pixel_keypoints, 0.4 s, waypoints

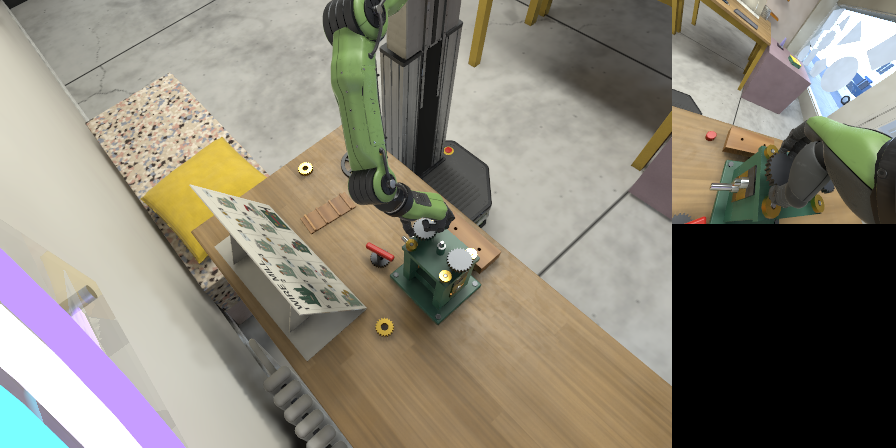R 190 9 963, 14 59 79, 97 -25 2, 42, tips 15 19 124, 24 76 125, 6 76 125, -10 40 63. Base. Camera 1071, -11 -49 -86

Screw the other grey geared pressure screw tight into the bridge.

R591457492576507502599503497t501517497i499489498m500489497r500501495
